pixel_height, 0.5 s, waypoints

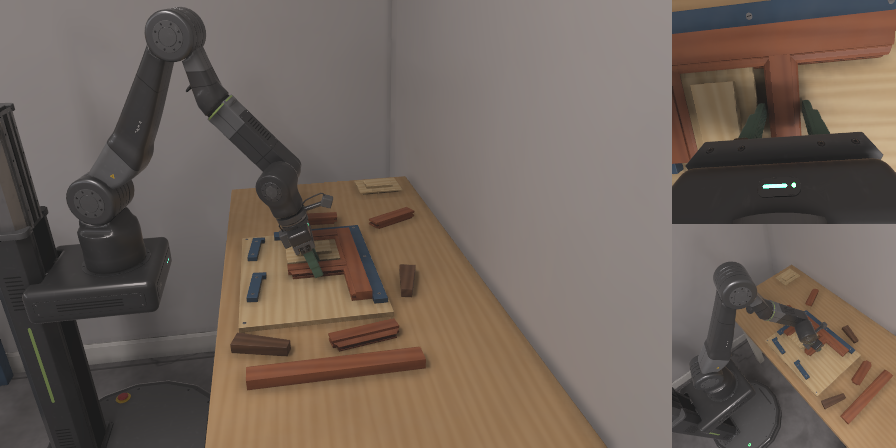R -66 625 1104, 34 94 5, 14 0 -99, 51. Base. Camera 655, -1 43 91, 100 3 0

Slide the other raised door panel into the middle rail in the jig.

R319235085500500500532 B500500500
